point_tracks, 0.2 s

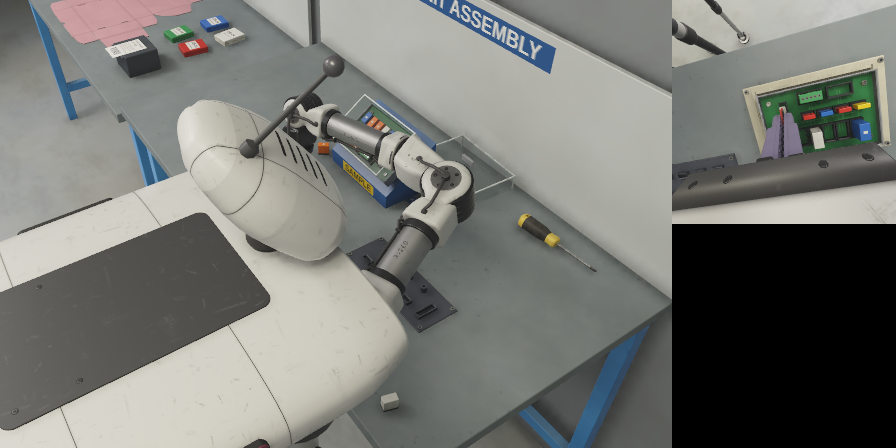R -110 -47 1463, -20 81 55, -54 -56 63, 3. Base. Camera 1044, -1 -73 -68
0: (294.1, 154.2, 1.397)
1: (287.6, 204.4, 1.455)
2: (282.3, 198.8, 1.470)
base: (0.000, 0.000, 0.000)

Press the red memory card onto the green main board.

0: (294.3, 154.4, 1.397)
1: (287.4, 204.2, 1.457)
2: (282.9, 199.4, 1.469)
